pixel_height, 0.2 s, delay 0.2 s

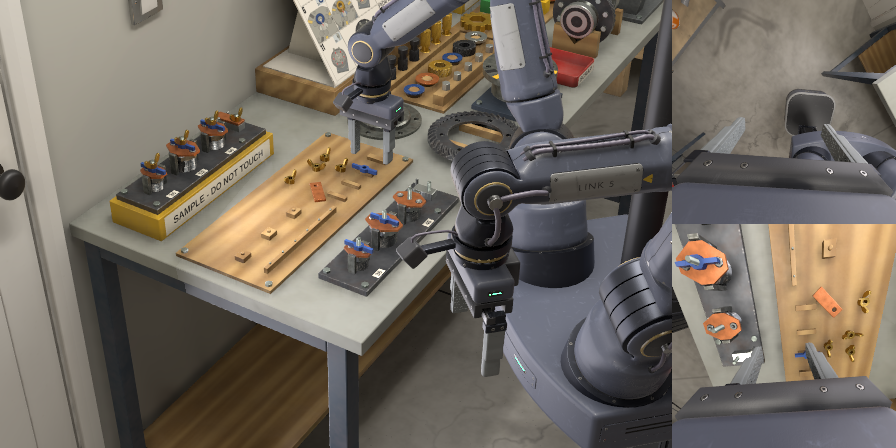R 51 1107 1802, 0 100 0, -84 0 54, 61. L 156 901 1040, 0 100 0, -21 0 98, 110. Base. Camera 1210, -1 58 82, 100 1 0

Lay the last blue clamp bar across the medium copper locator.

R366146069501500500500 L473332309 B500500500
